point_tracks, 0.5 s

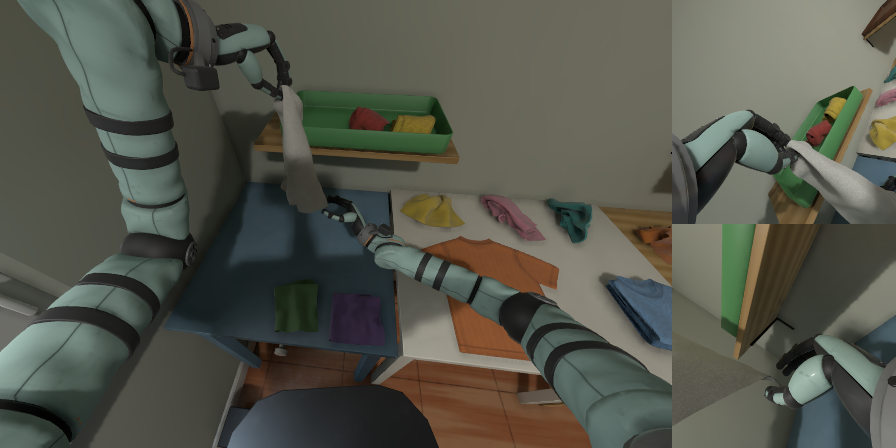R -25 -46 585, -95 -21 -22, 1 -76 65, 26, tips 13 20 104, 18 59 105, 4 59 105. L -88 -210 354, 29 28 92, -53 84 -9, 0, tips 14 -35 103, 19 -47 105, 4 -46 104. Base. Head -3 41. Camera 1354, 1 -65 -76
0: (367.7, 215.3, 0.611)
1: (324.9, 212.0, 0.570)
2: (325.6, 199.4, 0.600)
3: (0.013, 0.020, 0.104)
4: (0.018, 0.059, 0.105)
5: (0.004, 0.059, 0.105)
10: (222.4, -1.0, 0.244)
11: (275.8, 94.8, 0.353)
12: (282.8, 84.8, 0.355)
13: (0.014, -0.035, 0.103)
14: (0.019, -0.047, 0.105)
15: (0.004, -0.046, 0.104)
base: (0.000, 0.000, 0.000)
head: (-0.049, 0.719)

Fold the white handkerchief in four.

0: (362.7, 213.4, 0.608)
1: (319.5, 210.0, 0.565)
2: (320.3, 197.4, 0.595)
3: (0.013, 0.020, 0.105)
4: (0.018, 0.059, 0.106)
5: (0.004, 0.058, 0.105)
10: (222.3, -0.9, 0.244)
11: (275.7, 94.9, 0.353)
12: (282.8, 84.8, 0.355)
13: (0.014, -0.049, 0.097)
14: (0.017, -0.037, 0.101)
15: (0.003, -0.043, 0.103)
